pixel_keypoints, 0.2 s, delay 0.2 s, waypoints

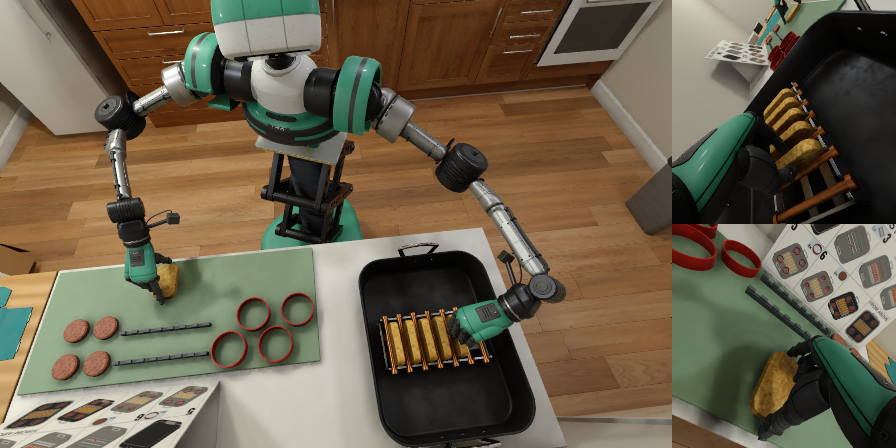R -466 154 874, 2 51 86, 10 85 -51, 72, tips 15 -12 123, 15 106 124, 6 44 74, -10 40 66, -22 39 60. L 287 256 750, -8 70 71, 99 -5 16, 7, tips 15 -30 124, 16 -59 125, 7 -45 63, -10 -42 57, -22 -41 51. Base. Camera 846, -2 -51 -86

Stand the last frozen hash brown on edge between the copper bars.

R306556499332562497326605502t500505501i500493502m500500499r500499499l500500499 L642622498628661499614662498t500501500i500499500m500500500r500501501l501501501 B500500500
